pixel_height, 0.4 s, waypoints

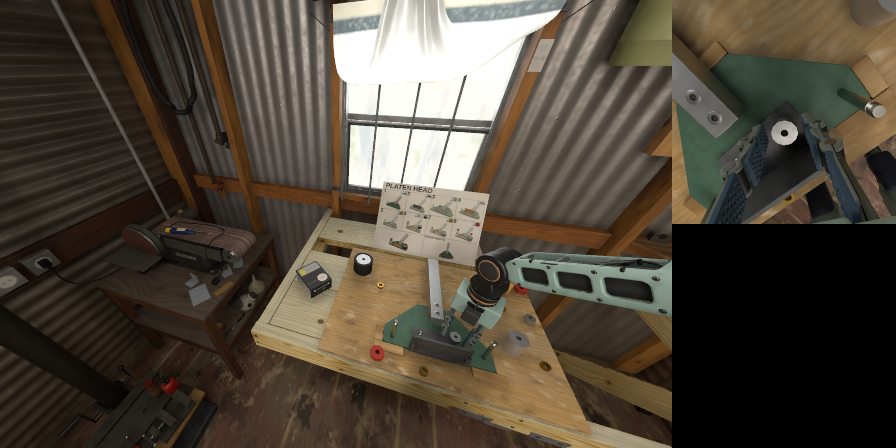R 340 621 331, 0 100 2, 74 1 -67, 43. Base. Camera 689, 0 58 81, 100 0 0

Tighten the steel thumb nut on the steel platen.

R456334067500485500495
